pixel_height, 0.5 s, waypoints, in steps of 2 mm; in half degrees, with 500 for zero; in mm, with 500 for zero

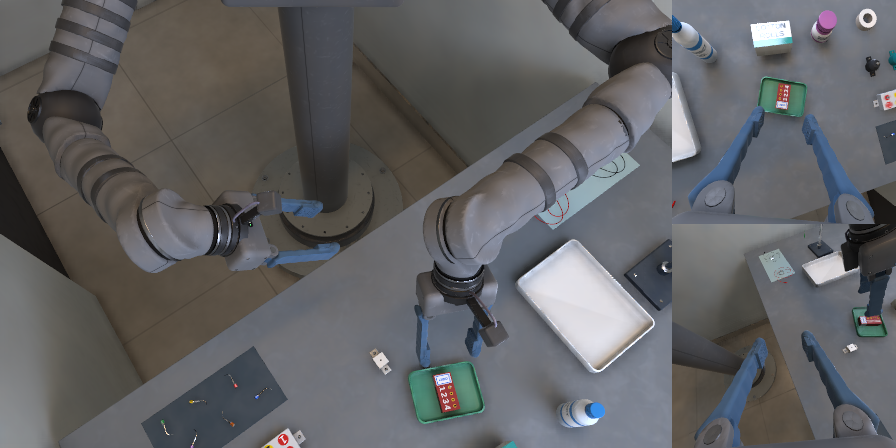R -30 726 309, 71 65 28, 35 1 -94, 56. L 167 812 149, 7 91 -40, -98 -1 -18, 61. Camera 1714, 0 92 40, 100 1 0

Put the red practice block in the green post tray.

R317229494500500500500 L448338459501500500500
